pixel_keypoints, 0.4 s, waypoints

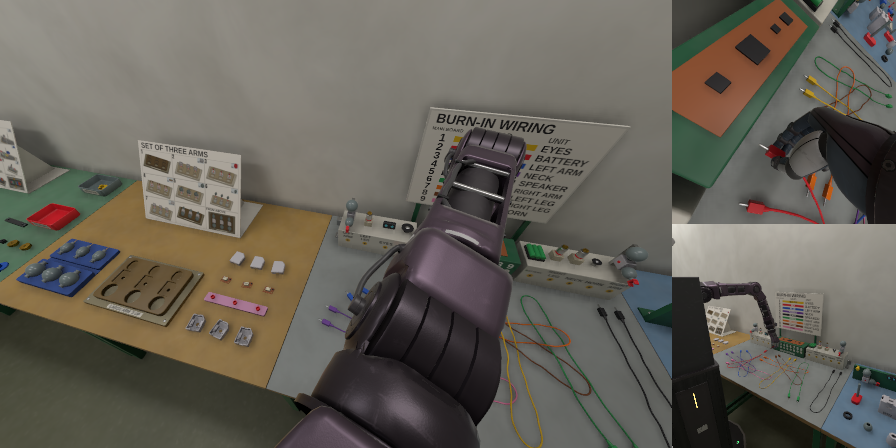R 314 131 770, -34 52 78, 87 49 5, 7, tips 12 29 104, 20 48 106, 6 49 105, -8 34 48, -18 34 44. Base. Head -60 46. Camera 711, 0 -69 -72

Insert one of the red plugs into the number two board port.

R629535502597558502602563502t503516494i498491496m499492496r500500500l500501499 B500500500 E501500
